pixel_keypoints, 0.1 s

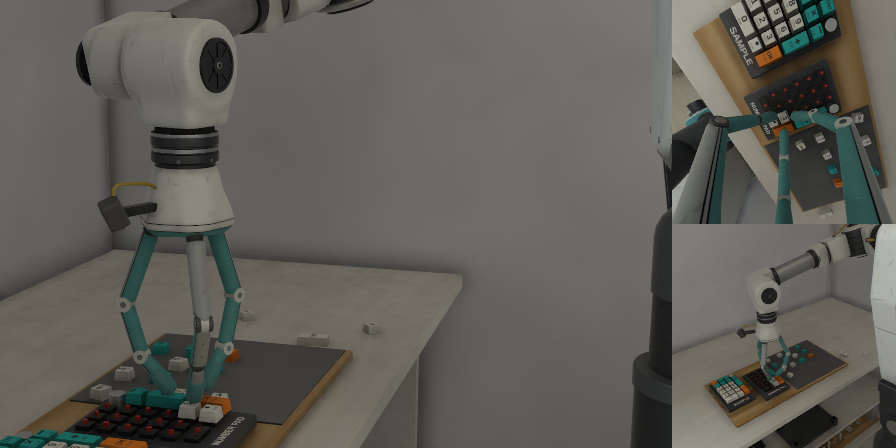R -135 146 979, -1 98 19, -34 -19 92, 24, tips 0 -19 199, 16 9 200, -16 9 200. Base. Camera 399, 1 -98 -20

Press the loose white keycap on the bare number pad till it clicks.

R352548500358747505350728495t500505500i496497500m505497500 B500500500
